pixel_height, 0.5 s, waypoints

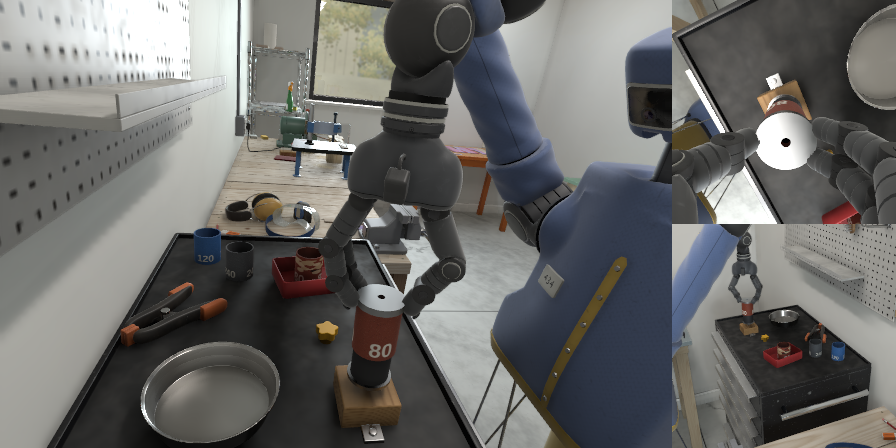R 77 220 375, 0 100 0, -95 0 32, 43, tips 0 -33 176, 15 33 178, -15 32 178. Camera 385, 4 36 93, 99 -10 0

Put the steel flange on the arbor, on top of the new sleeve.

R382295160500500500486t500520494i500482495m500484496
